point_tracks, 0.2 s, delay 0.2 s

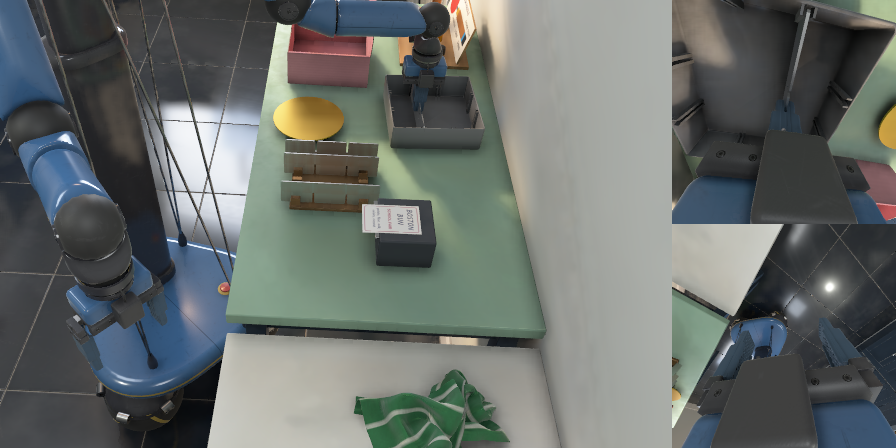R -292 156 894, -5 68 73, -70 50 -51, 94. L 200 -292 1562, -5 68 73, -100 -1 -6, 2. Base. Camera 980, 5 -68 -73
0: (107.6, 281.5, 0.807)
1: (159.9, 311.3, 0.924)
2: (89.1, 359.5, 0.865)
10: (424.7, 60.4, 1.475)
11: (412.9, 103.1, 1.561)
12: (421.8, 103.3, 1.563)
base: (0.000, 0.000, 0.000)

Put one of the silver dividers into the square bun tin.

0: (107.5, 281.5, 0.807)
1: (159.8, 311.3, 0.924)
2: (89.0, 359.5, 0.865)
10: (425.0, 60.7, 1.475)
11: (410.1, 103.3, 1.561)
12: (425.1, 103.6, 1.563)
